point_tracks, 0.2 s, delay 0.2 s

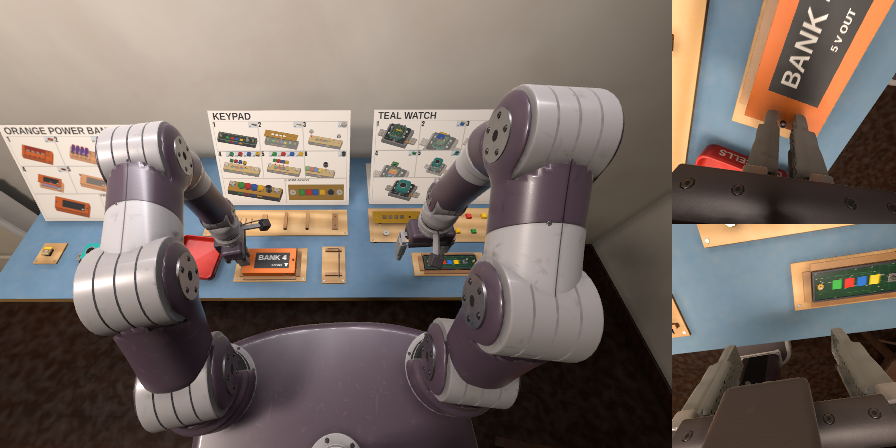R 210 72 736, 0 54 84, 100 -5 3, 94. L -262 99 831, 0 54 84, 18 83 -53, 15. Base. Camera 800, 0 -54 -84
0: (431.2, 226.2, 0.635)
1: (395.7, 252.6, 0.734)
2: (440.4, 250.2, 0.737)
10: (230.5, 236.5, 0.730)
11: (243.3, 263.1, 0.821)
12: (243.1, 252.1, 0.840)
base: (0.000, 0.000, 0.000)

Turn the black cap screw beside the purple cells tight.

0: (431.2, 226.3, 0.635)
1: (395.8, 252.6, 0.734)
2: (440.4, 250.3, 0.737)
10: (230.8, 236.4, 0.730)
11: (248.6, 259.9, 0.827)
12: (238.5, 255.0, 0.835)
